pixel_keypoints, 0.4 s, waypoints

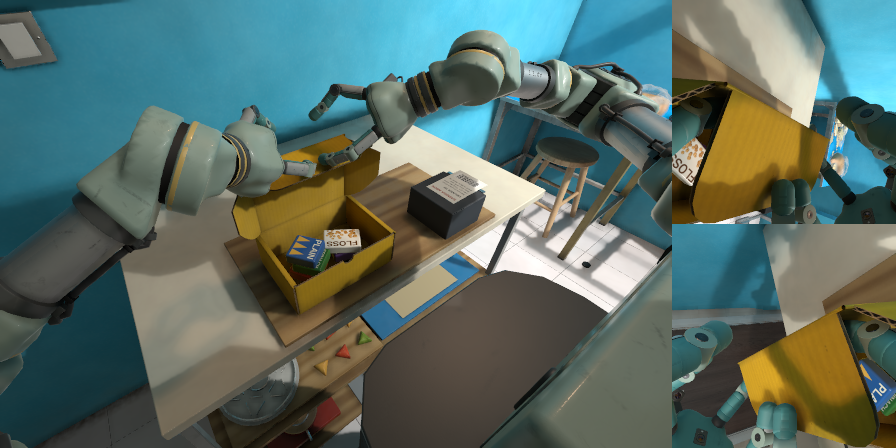R -12 -142 537, -85 29 43, 42 88 23, 73, tips 0 -46 146, 39 21 147, -38 23 147. L -91 -104 498, 20 -22 95, -28 -95 -16, 73, tips 0 46 146, 38 -21 147, -38 -23 147. Base. Camera 503, -3 -74 -67

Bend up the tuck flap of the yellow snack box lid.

R555326507478334507503415504t500499500i504501500m498504500 L403402505431354505451445503t500501500i505498500m498496500 B500500500
